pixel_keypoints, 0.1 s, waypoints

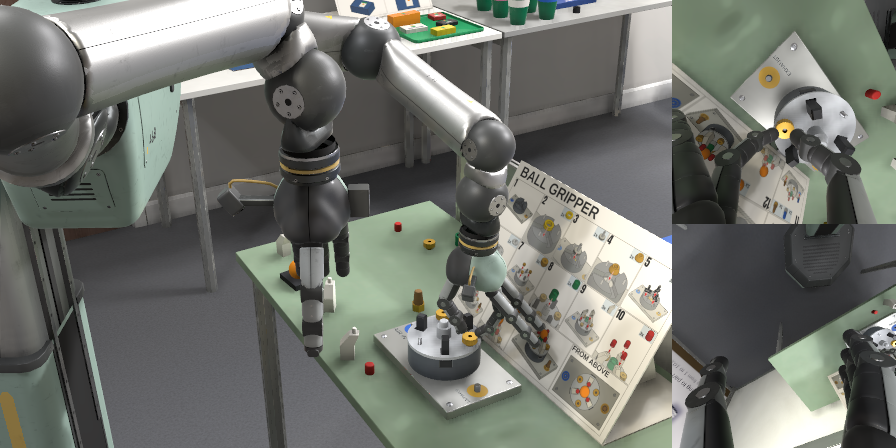R -19 80 934, 4 89 46, 5 -47 88, 126, tips 0 -75 145, 23 74 147, 0 74 147, -23 74 147. L 216 163 1398, 1 88 48, -94 -16 31, 12, tips 0 16 145, 23 -103 129, 0 -14 147, -23 -103 129. Base. Camera 897, -4 -89 -46

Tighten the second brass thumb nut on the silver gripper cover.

R475459501477669500486558500i500500500 L638568506624661504641665507t500500499i500500500m500500500r500501500 B500500500
